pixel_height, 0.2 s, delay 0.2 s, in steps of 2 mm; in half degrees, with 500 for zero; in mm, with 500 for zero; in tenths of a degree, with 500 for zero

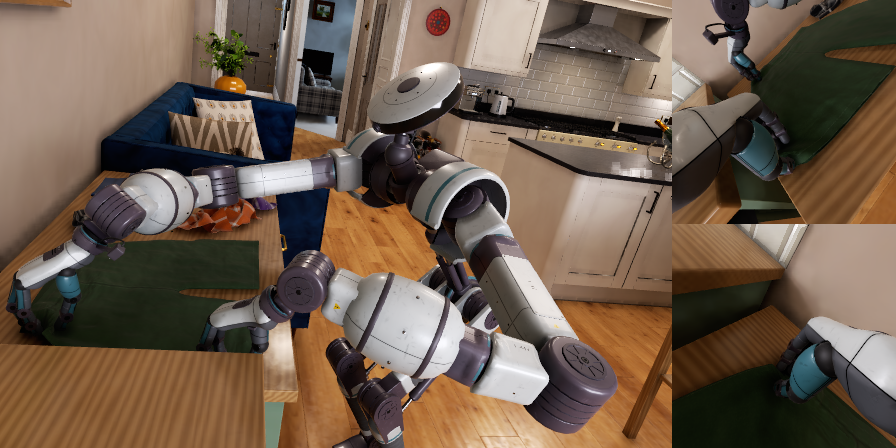R -468 594 818, -3 100 -3, -91 -4 -41, 19, tips 21 35 153, 30 72 155, 6 78 155. L -100 594 769, -2 100 1, 97 2 -23, 26, tips 21 -32 154, 29 -80 155, 6 -77 154. Base. Camera 1436, 5 35 93, 99 -15 0

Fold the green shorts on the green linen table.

R048324419500500500481t501508500i500490500m500492499 L229364419500500501485t500491500i500508500m500508500
